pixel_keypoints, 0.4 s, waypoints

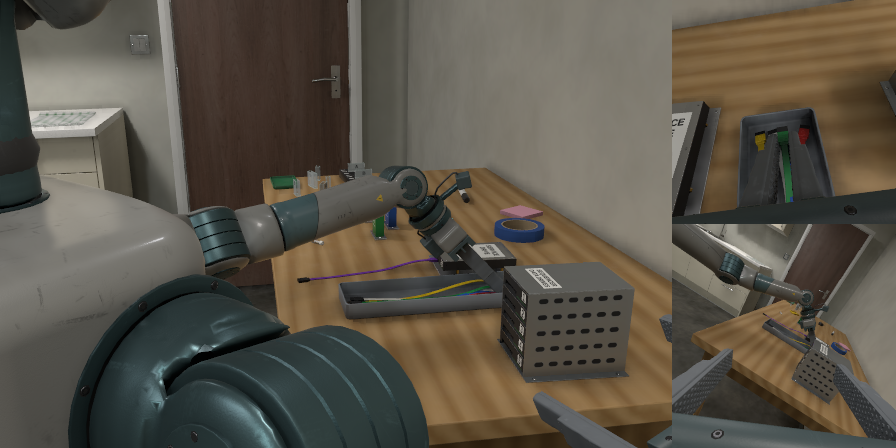R 240 125 569, -26 -9 96, 87 -45 20, 128. L 289 107 1195, 69 66 30, 14 29 -95, 13. Camera 496, -2 -95 -30

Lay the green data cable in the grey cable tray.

R876793500707779500841654500 L616522500663595494653579506
